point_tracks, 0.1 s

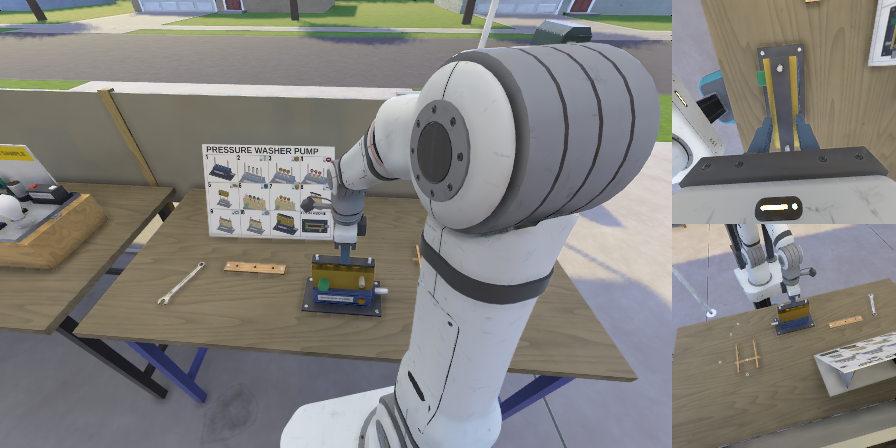R 24 73 674, 0 74 67, 7 -67 74, 33. Base. Camera 703, 0 -74 -67
0: (345.6, 216.0, 0.593)
1: (343.9, 260.3, 0.654)
2: (344.9, 244.4, 0.693)
base: (0.000, 0.000, 0.000)

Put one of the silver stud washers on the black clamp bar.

0: (364.2, 214.0, 0.577)
1: (360.6, 259.2, 0.639)
2: (360.7, 243.9, 0.676)
